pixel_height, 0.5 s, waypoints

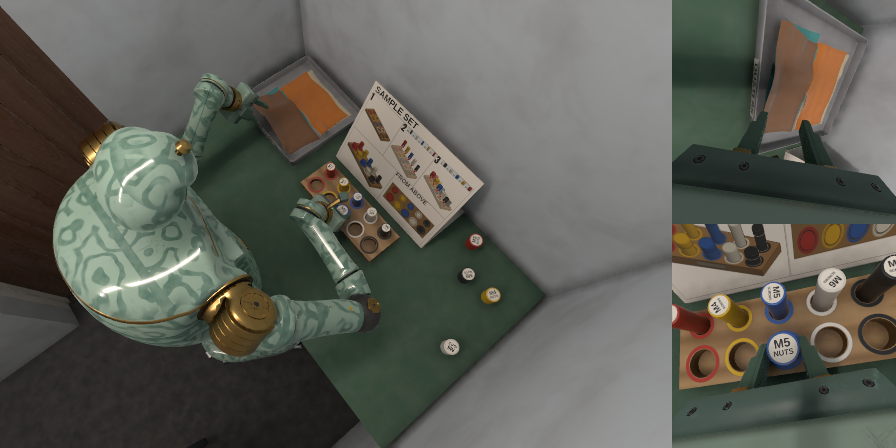R 6 1119 443, 43 82 36, 65 -1 -76, 41. L -253 1025 745, 41 85 31, 69 -52 50, 45. Base. Camera 1164, -1 94 34, 100 1 0

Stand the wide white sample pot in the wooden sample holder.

R341210050500500500510 L258111140500500501500 B500500500
